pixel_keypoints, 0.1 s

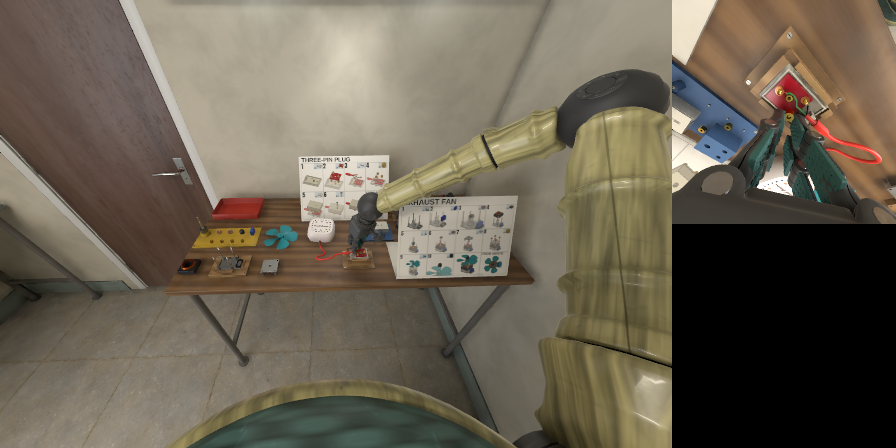R 75 75 884, -15 56 82, -85 35 -40, 11. Camera 708, 0 -75 -66

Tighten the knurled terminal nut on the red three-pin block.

R524503498521525497517527505
